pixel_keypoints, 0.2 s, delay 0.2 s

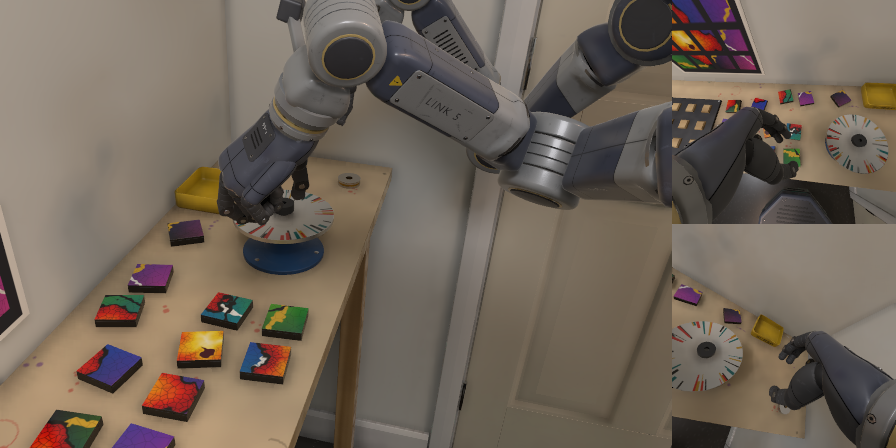R -19 -171 965, -4 86 51, -92 -23 31, 45, tips 16 19 124, 23 78 125, 6 79 124, -10 40 65, -21 39 59. L -70 -28 707, 17 51 85, 94 -35 2, 37, tips 15 -20 124, 24 -71 126, 6 -73 125, -10 -40 66, -22 -39 60. Camera 529, 4 -86 -51

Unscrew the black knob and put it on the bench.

R472257473488381471454369477t500498500i500498500m500497501r500499501l500500500 L428445514467466533439501533t500492500i500506500m500507500r500500500l500500500
